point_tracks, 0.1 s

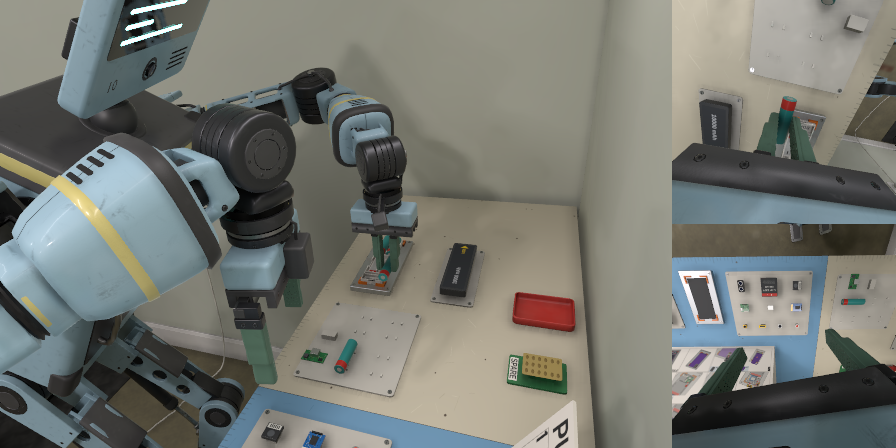R -60 115 533, 10 88 47, 15 -48 87, 110. L 97 74 931, 11 88 46, -93 -8 37, 17. Camera 590, -10 -88 -47
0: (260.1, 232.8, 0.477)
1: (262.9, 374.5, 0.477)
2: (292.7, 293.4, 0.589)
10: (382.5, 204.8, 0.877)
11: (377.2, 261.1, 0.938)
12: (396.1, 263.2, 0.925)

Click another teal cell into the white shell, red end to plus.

0: (260.1, 233.3, 0.478)
1: (262.7, 374.9, 0.477)
2: (292.6, 293.9, 0.590)
10: (380.4, 192.9, 0.921)
11: (379.5, 247.9, 0.980)
12: (389.3, 248.9, 0.972)
